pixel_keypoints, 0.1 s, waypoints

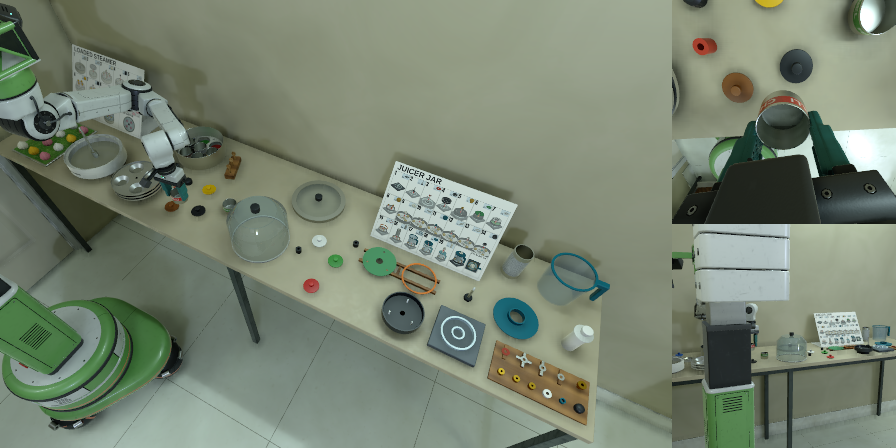R -570 -108 1352, -4 61 79, 94 29 -17, 52. Base. Camera 1977, 4 -61 -79

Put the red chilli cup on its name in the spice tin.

R339391538342426534356432536 B500501500
